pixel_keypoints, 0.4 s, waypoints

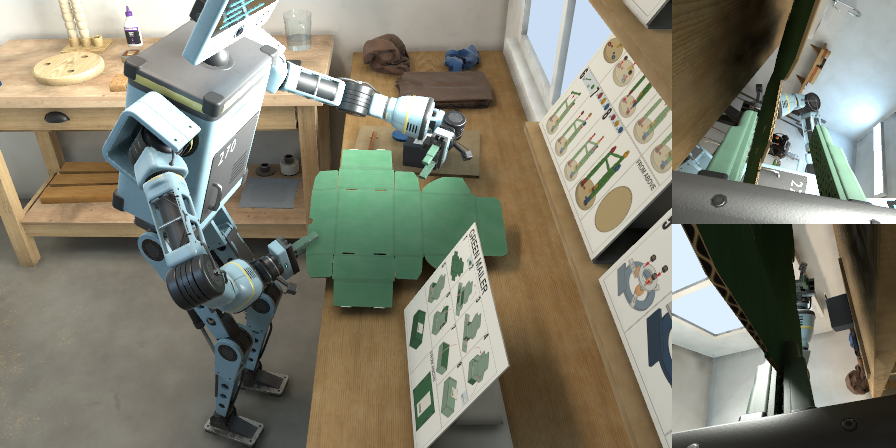R -60 37 1782, 78 -54 31, 15 64 75, 3. L 254 -159 1925, -48 66 -58, 5 -64 -77, 46. Base. Camera 1938, -4 -81 -58

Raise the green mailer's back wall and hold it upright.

R440557500476516501477521498 L591409477575435476573459477
